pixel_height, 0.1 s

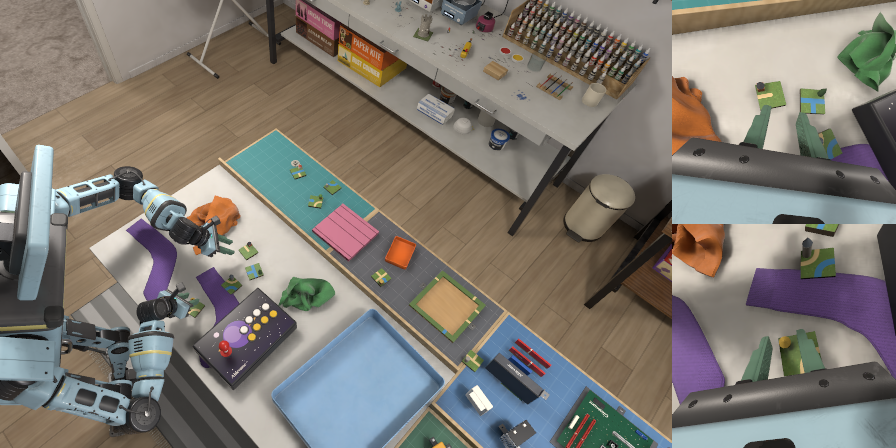R -433 1587 738, 33 76 56, 86 -1 -51, 35. L -309 1523 920, 63 76 17, 26 0 -97, 36. Base. Camera 1624, 5 83 56, 100 -5 0

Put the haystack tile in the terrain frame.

R190298035500500500500 L229246102 B500500500
